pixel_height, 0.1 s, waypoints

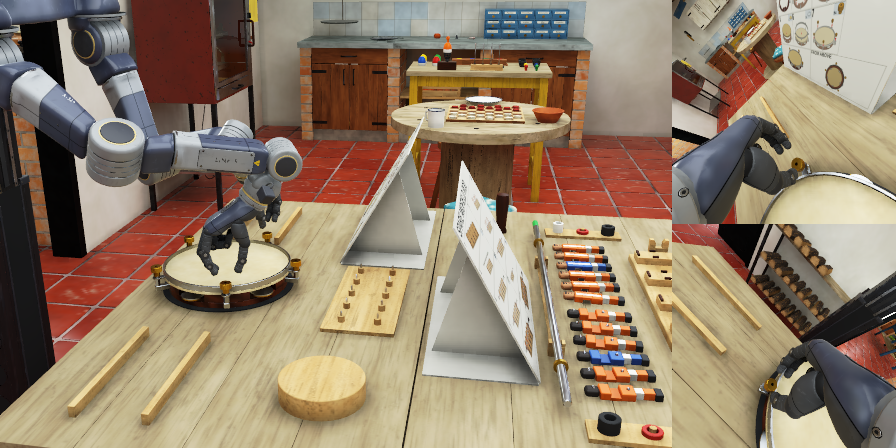R -218 551 1335, 0 100 0, -100 0 -6, 29, tips 16 25 125, 23 69 125, 6 69 125, -10 40 66, -21 39 60. L -164 552 1618, 0 100 0, -35 0 -94, 30, tips 15 -24 125, 23 -69 126, 6 -69 125, -10 -40 66, -21 -39 59. Base. Camera 654, 0 33 94, 100 1 0

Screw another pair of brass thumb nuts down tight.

R224266102499501500501t500500500r500500500l500500500 L266218102500501500501t500500500i500500500m500500500l500501499
